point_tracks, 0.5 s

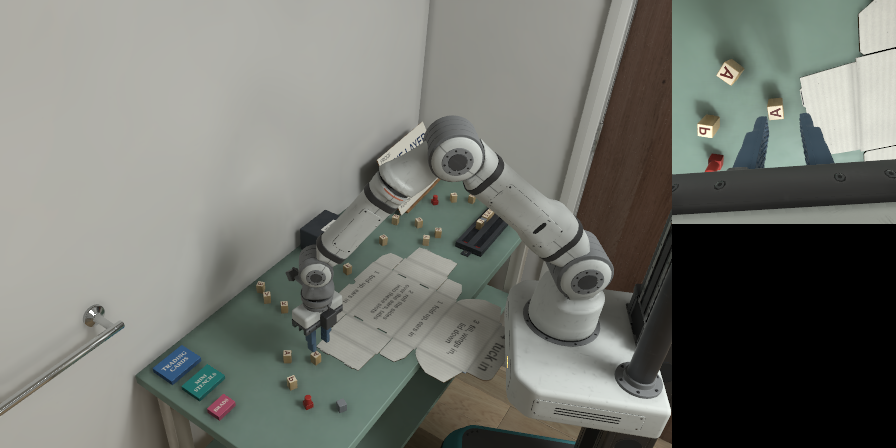R -39 266 1431, 1 80 60, 71 -42 56, 31. Base. Camera 1123, 1 -81 -59
0: (316.3, 301.6, 1.360)
1: (309.5, 346.1, 1.417)
2: (325.7, 334.3, 1.445)
base: (0.000, 0.000, 0.000)

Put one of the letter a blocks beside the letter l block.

0: (315.1, 305.1, 1.362)
1: (308.3, 349.7, 1.418)
2: (324.4, 337.8, 1.447)
